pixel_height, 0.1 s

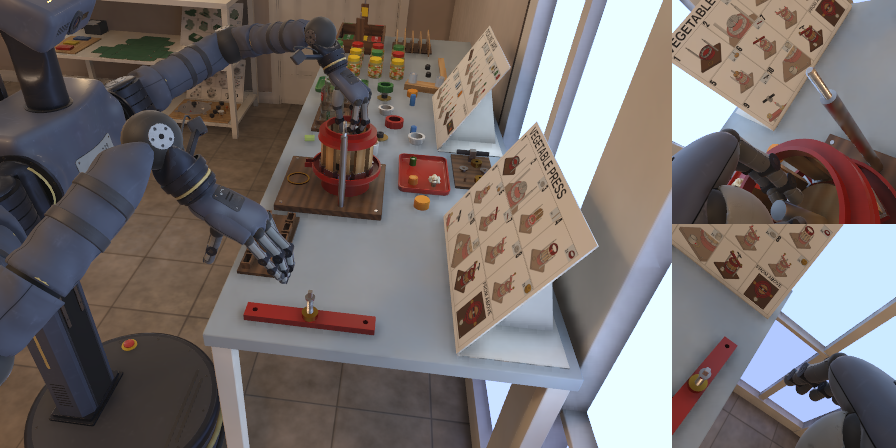R -112 486 568, 0 100 0, 99 0 -12, 96, tips 15 -12 123, 21 106 124, 4 106 125, -13 107 122, -28 104 102. L 48 516 1098, -2 100 0, -80 -2 60, 12, tips 17 -32 125, 24 -55 125, 7 -62 125, -10 -43 56, -22 -42 51. Base. Camera 689, 2 59 81, 100 -4 0

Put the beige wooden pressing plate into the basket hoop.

R246260203 L347127175500500499512t500506500i500489500m500493500r500501502l501501501 B500500500
